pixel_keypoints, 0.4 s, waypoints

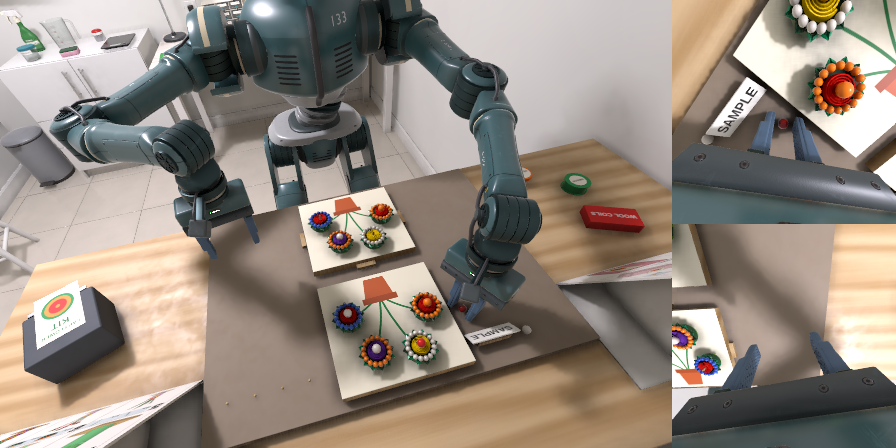R -190 36 590, 9 67 73, -91 35 -21, 70. L 227 148 570, -3 74 67, -65 -52 55, 26. Base. Camera 568, -9 -67 -74

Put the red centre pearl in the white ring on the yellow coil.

R373457500421515501374541499 L648555500620616487630626512 B500500500
